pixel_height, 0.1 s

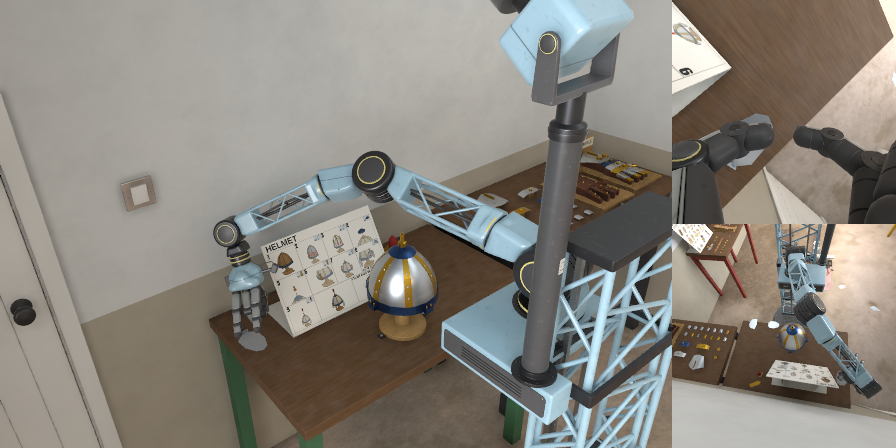R -287 1084 1388, 24 91 -33, -15 -31 -94, 18, tips 0 -22 158, 30 124 157, 0 20 160, -30 121 160. Base. Camera 1200, -3 49 87, 100 6 0

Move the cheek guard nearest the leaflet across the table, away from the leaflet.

R254321091508474511499t500500500i500499501m500499500r500504496
